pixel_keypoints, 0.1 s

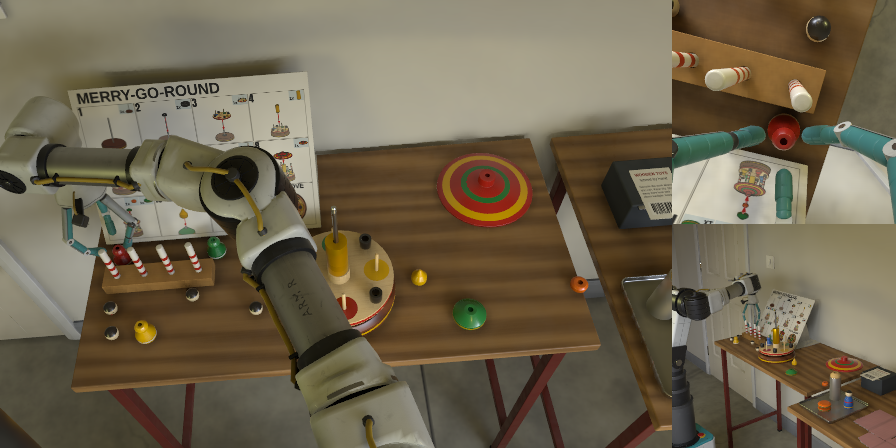R -410 32 1125, 5 58 81, -98 -14 16, 37, tips 0 -25 200, 21 12 200, -22 12 199. Base. Camera 979, -4 -58 -81

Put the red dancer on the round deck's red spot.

R255468505292530505267524504t500500500i500500500m501500500 B500500500
